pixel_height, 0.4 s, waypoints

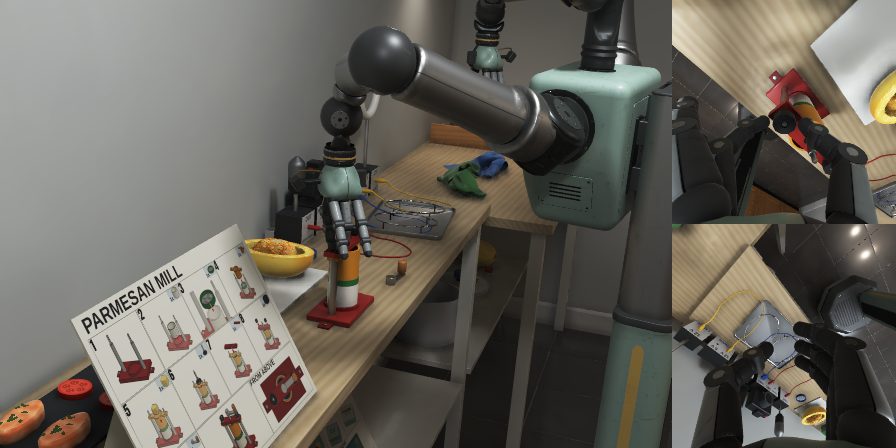R 394 377 2285, -1 100 0, 56 0 -83, 24, tips 0 -22 144, 23 20 146, 0 20 146, -23 19 146. L 25 531 1576, 0 100 -1, -38 1 92, 33, tips 0 26 145, 23 -95 136, 0 -24 146, -23 -96 135. Base. Camera 697, 1 30 95, 100 -5 0

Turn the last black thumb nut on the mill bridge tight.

R480101321500499500501t500500500i500499500m500500500r500499500 L335239166500392501501t500500500i500493494m500500500r500496496 B500500500
